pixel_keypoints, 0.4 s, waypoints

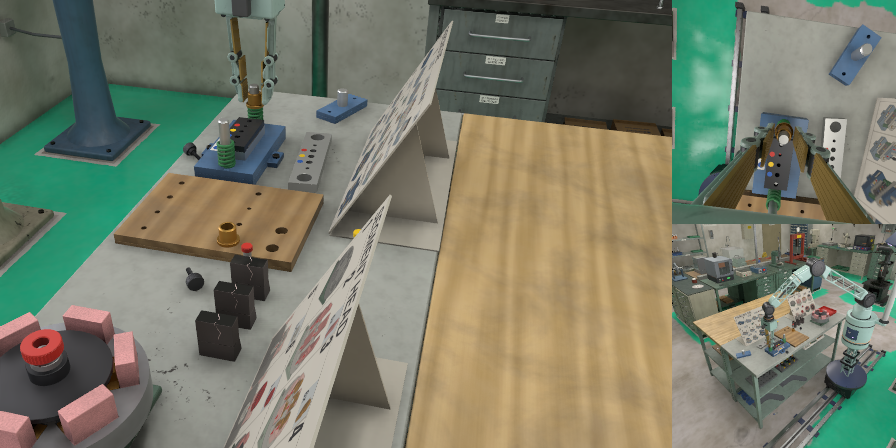R -171 -281 1396, -2 83 56, 97 14 -17, 39. Base. Camera 1515, 2 -83 -56

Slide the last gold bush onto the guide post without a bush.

R416214500404297501432302500
